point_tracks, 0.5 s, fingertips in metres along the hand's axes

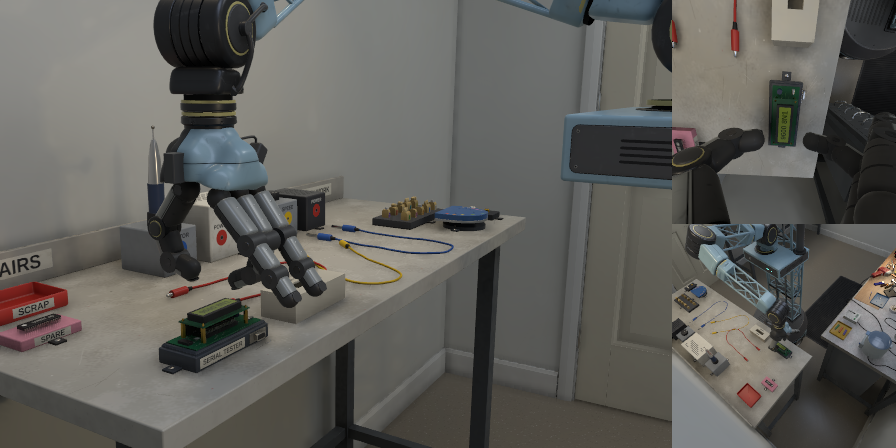R -139 65 771, -1 98 21, 86 11 -49, 46, tips 0 -36 158, 30 117 164, 0 34 160, -30 124 157. Base. Camera 306, 1 -98 -21
0: (209.9, 175.7, 0.746)
1: (191.4, 275.5, 0.787)
2: (236.1, 284.3, 0.754)
3 thumb: (0.000, -0.036, 0.158)
4 index: (0.030, 0.117, 0.164)
5 middle: (0.000, 0.034, 0.160)
6 ring: (-0.030, 0.124, 0.157)
base: (0.000, 0.000, 0.000)

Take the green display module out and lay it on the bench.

0: (209.5, 178.3, 0.747)
1: (191.3, 278.0, 0.788)
2: (235.8, 286.8, 0.755)
3 thumb: (0.000, -0.036, 0.157)
4 index: (0.030, 0.124, 0.157)
6 ring: (-0.030, 0.125, 0.157)
